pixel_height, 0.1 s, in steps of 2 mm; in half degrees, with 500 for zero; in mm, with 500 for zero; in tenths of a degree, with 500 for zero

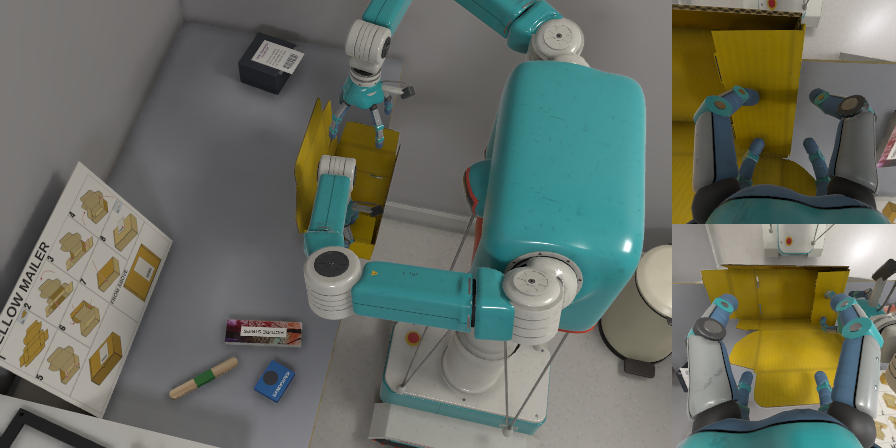R 72 1215 977, -2 100 -7, -85 -5 -52, 121, tips 0 -67 123, 68 0 123, 0 67 123, -68 0 123. L 20 1403 828, -1 100 0, 56 0 -83, 75, tips 0 44 123, 43 0 122, 0 -44 123, -44 0 123. Base. Camera 2283, 1 86 51, 100 -2 0

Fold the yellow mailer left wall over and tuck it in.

R362131521507500499501t500499500m500500501r500500500 L333229439499500500499t500500500i501500501m500500501r500500500
